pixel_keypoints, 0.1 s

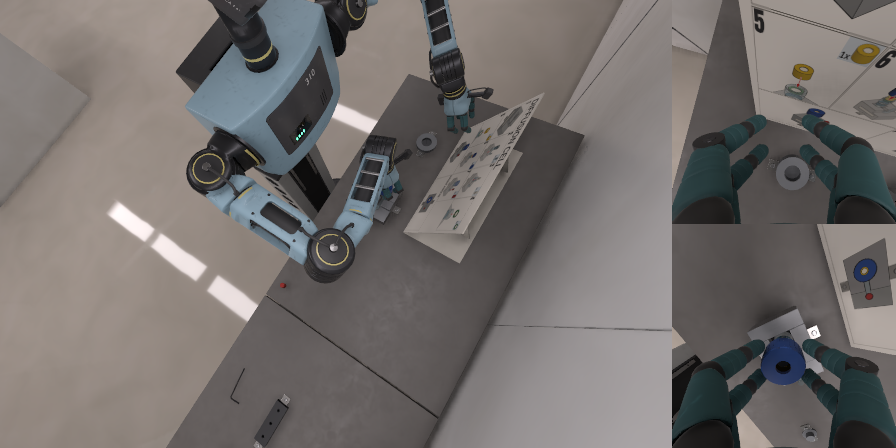R 151 -115 961, 20 29 94, 53 78 -35, 38, tips 18 -27 131, 19 27 130, -19 27 131, -19 -27 131. L 385 -308 947, 49 36 79, -30 93 -23, 36, tips 19 26 131, 19 -26 131, -19 -25 131, -19 26 131. Base. Camera 995, -19 -29 -94

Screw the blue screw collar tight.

R546416499538438499558447500t500500500i500499500m500500500r500501500 L618306500624361499627333501t500501499i500500500m500500500r500500500 B500500500
